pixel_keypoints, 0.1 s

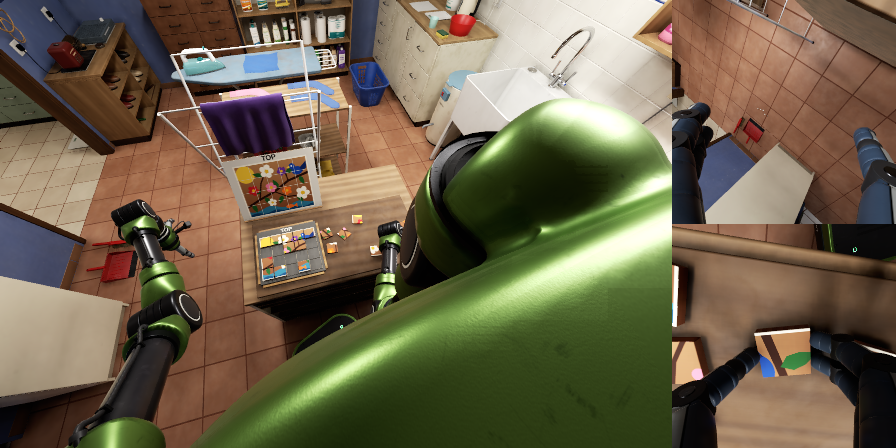R 263 109 1033, 0 48 88, -89 39 -22, 45, tips 0 -31 146, 12 31 147, -12 32 147. L -593 56 850, -29 9 95, 52 85 8, 126, tips 0 75 145, 12 -74 147, -12 -74 147. Base. Head -37 61. Camera 987, 0 -48 -88

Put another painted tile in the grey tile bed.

R562516496560529494552536498t500502499i500498499m500496500 L330519500355545500333496500 B500500500 E500500
